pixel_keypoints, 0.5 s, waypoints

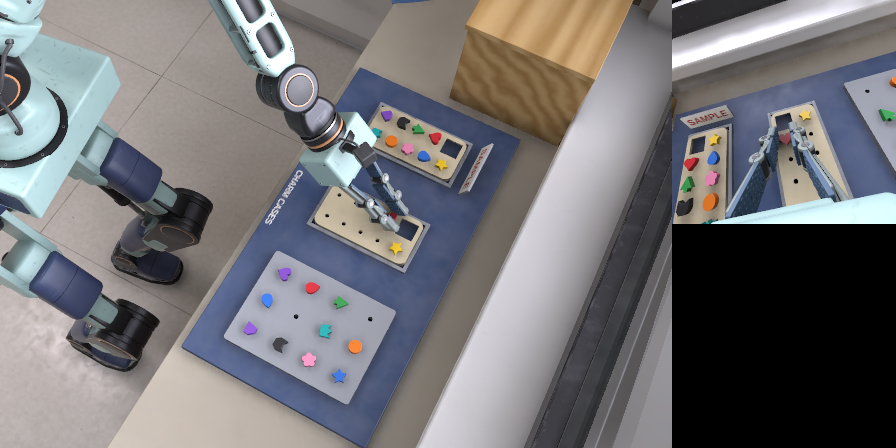R 86 -17 1164, 54 60 59, -48 80 -37, 20. Camera 1098, 2 -41 -91

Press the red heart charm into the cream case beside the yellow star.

R512406498557473494551487500
